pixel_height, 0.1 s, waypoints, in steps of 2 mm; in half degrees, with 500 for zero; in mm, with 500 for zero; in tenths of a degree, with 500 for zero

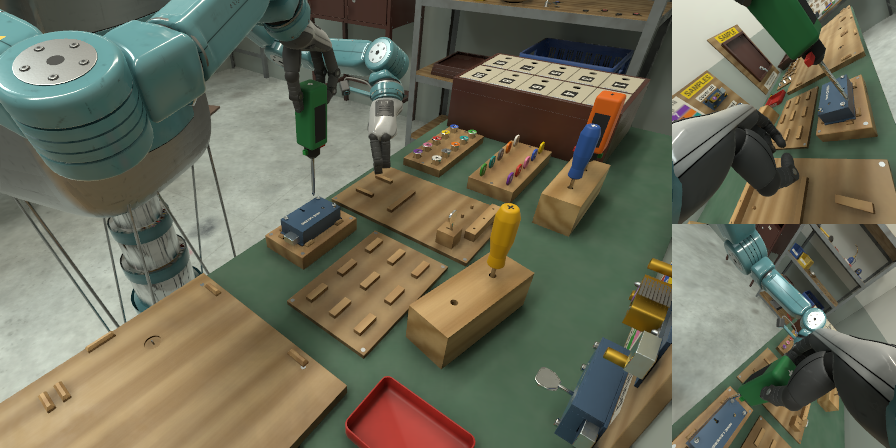R -48 255 668, 1 100 0, 55 -1 83, 35, tips 22 20 125, 19 71 126, 3 69 125. L 69 420 701, -1 98 -20, 5 20 98, 4, tips 17 -33 106, 18 -61 108, 7 -43 74. Base. Camera 1317, -2 61 79, 100 3 0

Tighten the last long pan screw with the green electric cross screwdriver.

R312093535500508500485t496535488i500475492m501491497 L377171449500500500501i500500500m500500500 B500500500
